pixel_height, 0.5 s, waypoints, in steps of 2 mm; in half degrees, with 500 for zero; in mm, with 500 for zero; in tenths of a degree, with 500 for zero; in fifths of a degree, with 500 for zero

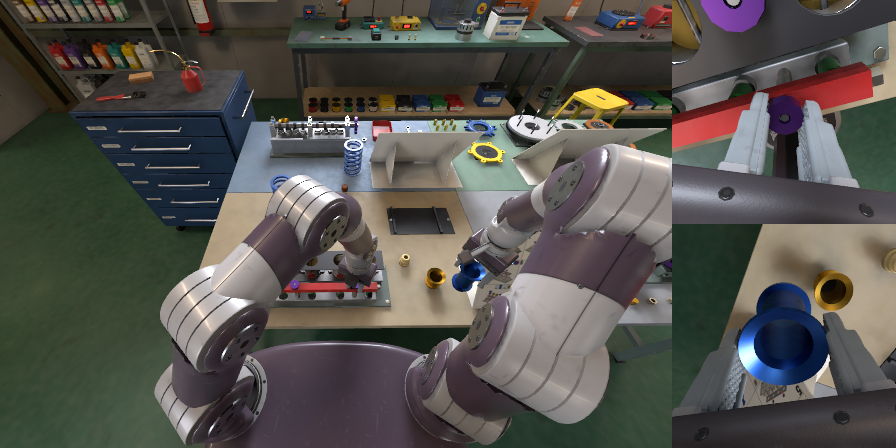R 349 602 313, -1 100 0, -58 0 81, 61. L 57 723 332, 0 100 0, 89 0 -45, 26. Base. Head 0 52. Camera 1607, 0 79 61, 100 0 0

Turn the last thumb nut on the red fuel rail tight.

R470270503500500500490 L354283442501499500511 B500500500 E501500
